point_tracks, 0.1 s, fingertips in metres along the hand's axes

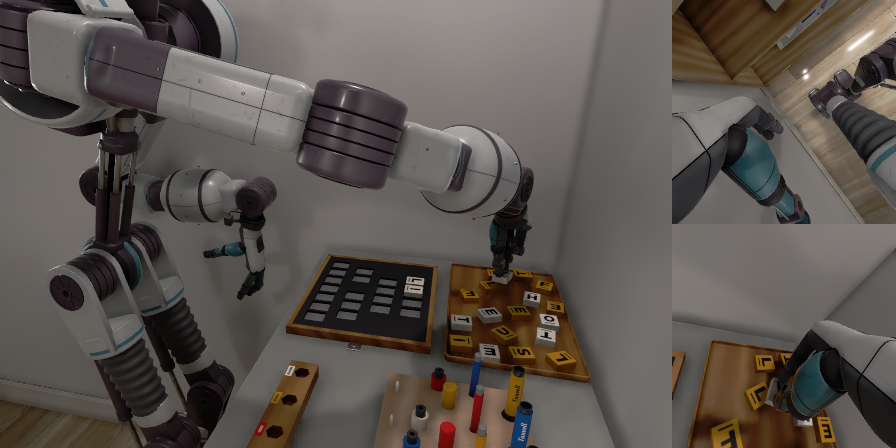R 377 94 1090, -2 93 38, 67 -27 69, 6, tips 21 40 153, 25 76 155, 9 55 79. L -297 135 1312, -74 48 47, -61 -77 -17, 119, tips 21 14 152, 30 -130 154, 6 -130 154. Base. Camera 1374, 1 -93 -36
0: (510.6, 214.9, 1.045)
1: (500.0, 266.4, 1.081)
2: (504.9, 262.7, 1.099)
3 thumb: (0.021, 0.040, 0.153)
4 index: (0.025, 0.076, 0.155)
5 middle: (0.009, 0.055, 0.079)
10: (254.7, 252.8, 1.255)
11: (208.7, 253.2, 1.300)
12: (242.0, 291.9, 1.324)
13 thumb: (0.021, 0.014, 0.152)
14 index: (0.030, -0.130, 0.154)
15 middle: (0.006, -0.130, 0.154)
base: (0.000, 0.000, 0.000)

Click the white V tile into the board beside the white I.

0: (498.1, 216.9, 1.036)
1: (487.0, 267.7, 1.077)
2: (492.2, 265.2, 1.089)
3 thumb: (0.023, 0.057, 0.148)
4 index: (0.027, 0.059, 0.149)
10: (254.7, 252.9, 1.255)
11: (208.7, 253.2, 1.301)
12: (242.0, 291.9, 1.324)
13 thumb: (0.021, 0.013, 0.152)
